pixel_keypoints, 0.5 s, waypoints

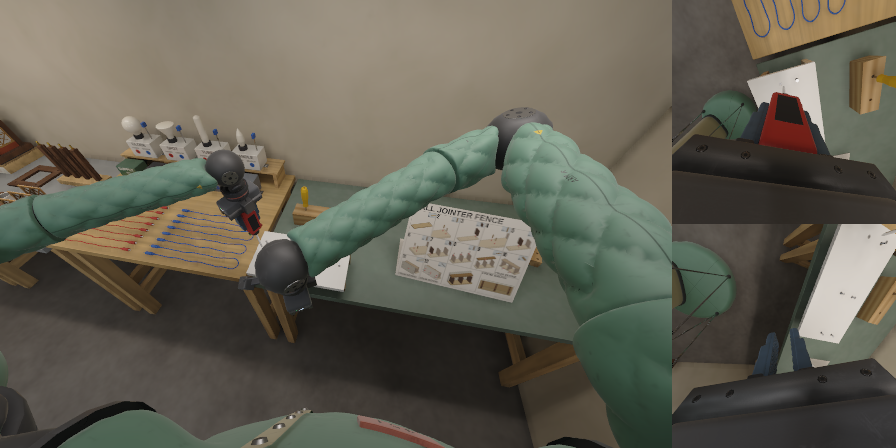R -85 165 600, 1 46 89, -33 -83 44, 18. L -266 -9 778, 1 61 79, 63 -62 46, 42. Base. Camera 868, 0 -67 -74

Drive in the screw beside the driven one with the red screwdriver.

R455582500 L407440530424473523412488530 B500500500
